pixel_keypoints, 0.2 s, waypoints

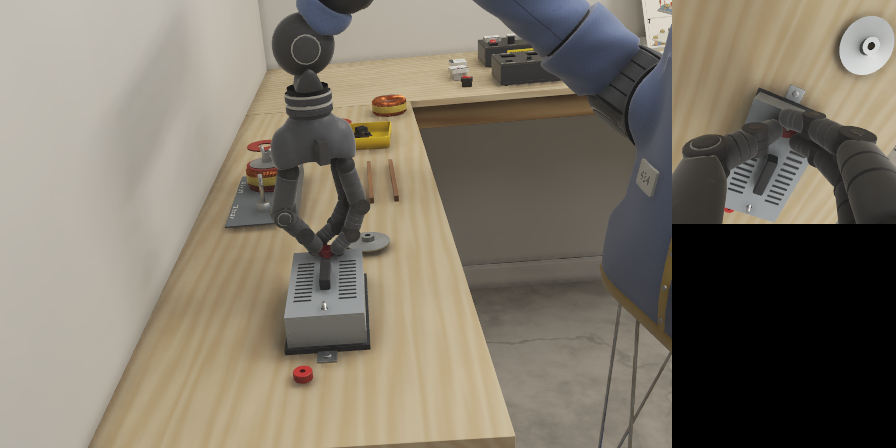R -19 20 1003, 8 91 40, 94 -20 26, 1, tips 0 -13 175, 15 4 174, -15 17 178. Camera 494, -9 -91 -40

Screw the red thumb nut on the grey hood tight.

R477401501481524505493523497t500503499i500507503m500496498
